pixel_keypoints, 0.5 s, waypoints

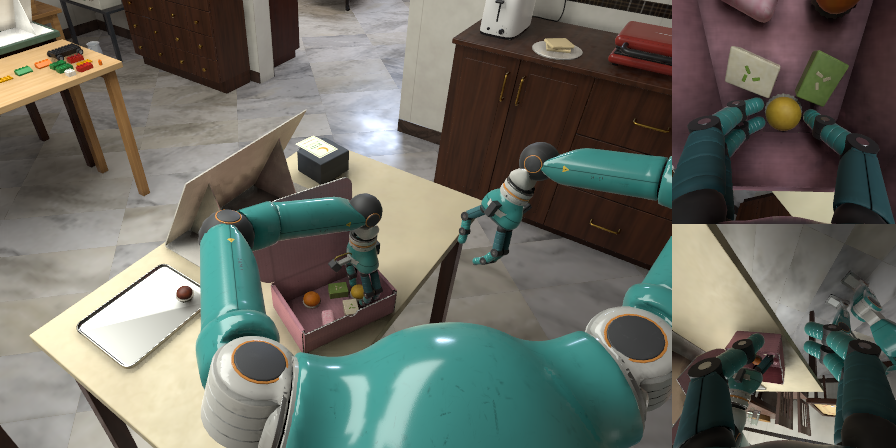R 293 51 1083, -38 72 58, 49 69 -54, 44, tips 0 -31 145, 12 30 147, -12 30 147. L 56 153 1173, -1 77 64, -49 -56 66, 43, tips 0 30 145, 12 -30 147, -12 -29 147. Base. Camera 897, 1 -77 -64

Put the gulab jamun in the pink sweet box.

R666473500624518502645552498t500500500i500500500m500500500 L519500443509548450526577444t500500500i500501500m500500500 B500500500
